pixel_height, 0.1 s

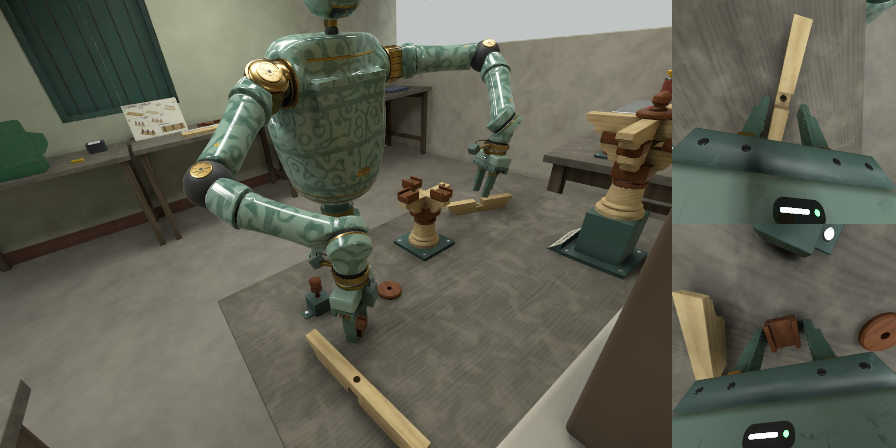R -13 495 441, 0 100 0, 41 0 91, 52. L 413 439 891, -21 98 -3, -14 0 99, 40. Base. Camera 510, -6 50 87, 99 11 0

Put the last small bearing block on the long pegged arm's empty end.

R356324015500500500460 L480190071 B500500500
